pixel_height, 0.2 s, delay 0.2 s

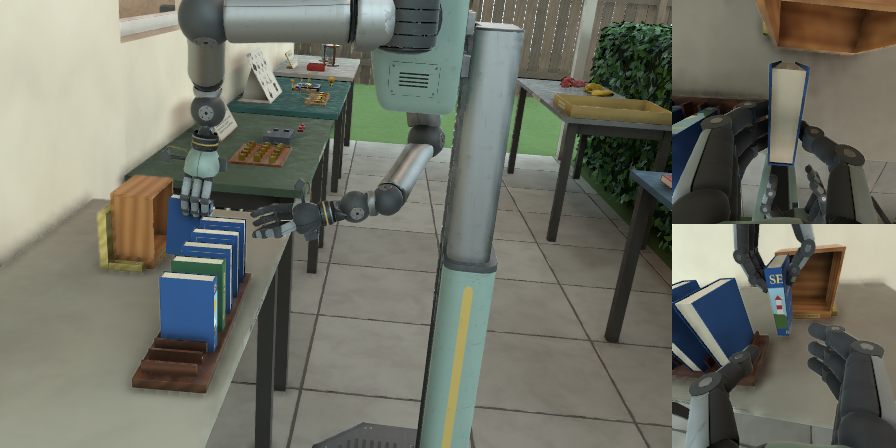R -146 573 1485, -96 26 -9, -10 0 100, 56, tips 0 -38 145, 23 36 146, 0 36 146, -23 36 146. L -286 528 1467, -9 100 0, 8 1 100, 22, tips 0 20 144, 23 -20 146, 0 -20 146, -23 -20 146. Base. Camera 682, 2 35 94, 100 -6 0

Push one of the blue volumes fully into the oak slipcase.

R259227108500500500499t500501500i500500500m500500500r500500500 L196210149500500501485t500474488i500514495m500516495r500516495 B500500500
